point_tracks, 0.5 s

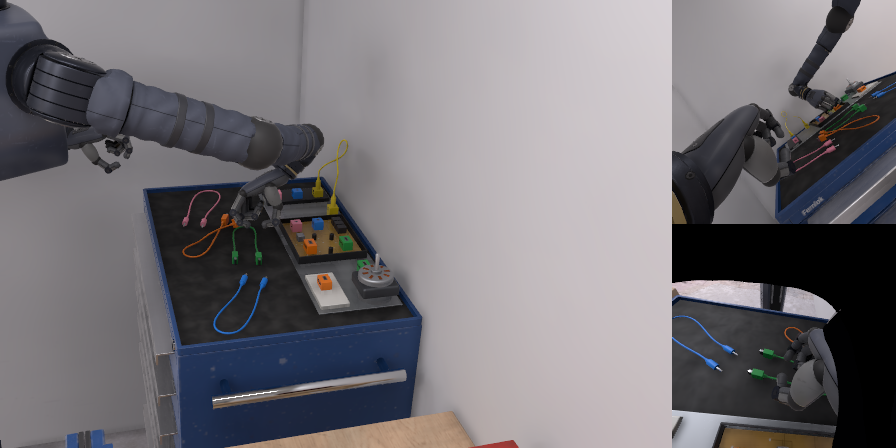R -169 13 1704, -2 100 -1, -100 -2 -9, 11, tips 17 28 106, 18 65 108, 6 44 74, -10 40 66, -22 39 59. L -473 -136 1811, 70 65 29, -71 61 35, 8, tips 17 -30 106, 18 -64 108, 6 -43 74, -10 -40 66, -21 -39 60. Base. Camera 841, 6 -89 -45
0: (256.5, 172.5, 1.705)
1: (262.6, 229.3, 1.705)
2: (247.8, 228.9, 1.703)
3: (0.017, 0.028, 0.106)
4: (0.018, 0.065, 0.108)
5: (0.006, 0.044, 0.074)
6: (-0.010, 0.040, 0.066)
7: (-0.022, 0.039, 0.059)
10: (82.6, 125.9, 1.777)
11: (120.9, 166.4, 1.816)
12: (128.8, 158.3, 1.807)
13: (0.017, -0.030, 0.106)
14: (0.018, -0.064, 0.108)
15: (0.006, -0.043, 0.074)
16: (-0.010, -0.040, 0.066)
17: (-0.021, -0.039, 0.060)
base: (0.000, 0.000, 0.000)

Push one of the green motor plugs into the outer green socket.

0: (256.1, 174.2, 1.706)
1: (262.4, 230.9, 1.707)
2: (247.6, 230.7, 1.704)
4: (0.017, 0.066, 0.107)
6: (-0.010, 0.040, 0.067)
7: (-0.021, 0.040, 0.060)
10: (82.6, 125.9, 1.777)
11: (120.9, 166.5, 1.816)
12: (128.9, 158.3, 1.806)
13: (0.017, -0.030, 0.107)
14: (0.017, -0.064, 0.108)
